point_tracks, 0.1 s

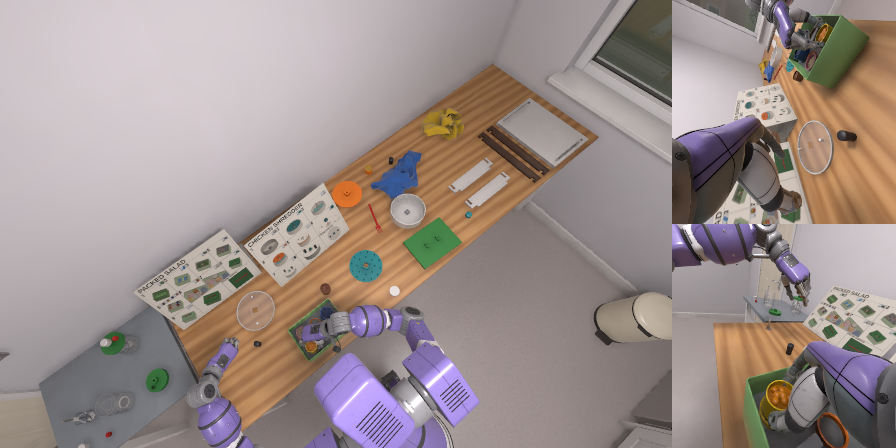R -98 482 1299, -5 68 73, -99 -12 5, 26, tips 15 18 124, 15 73 125, 6 45 63, -10 42 56. L -415 468 1243, -36 -4 93, -67 70 -23, 35, tips 15 -13 124, 15 -81 126, 7 -44 74, -10 -40 66. Base. Camera 1471, -9 -39 -92
0: (310.1, 331.2, 1.211)
1: (315.9, 345.1, 1.298)
2: (304.6, 343.5, 1.300)
3: (0.015, 0.018, 0.124)
4: (0.015, 0.073, 0.125)
5: (0.006, 0.045, 0.063)
6: (-0.010, 0.042, 0.056)
10: (227.7, 359.3, 1.131)
11: (220.4, 351.6, 1.237)
12: (231.2, 340.2, 1.249)
13: (0.015, -0.013, 0.124)
14: (0.015, -0.081, 0.126)
15: (0.007, -0.044, 0.074)
16: (-0.010, -0.040, 0.066)
base: (0.000, 0.000, 0.000)

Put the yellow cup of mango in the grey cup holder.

0: (310.5, 331.4, 1.218)
1: (314.4, 344.9, 1.305)
2: (306.8, 343.9, 1.306)
3: (0.016, 0.037, 0.120)
4: (0.017, 0.055, 0.121)
10: (227.7, 359.3, 1.131)
11: (220.4, 351.6, 1.237)
12: (231.2, 340.1, 1.249)
16: (-0.010, -0.040, 0.065)
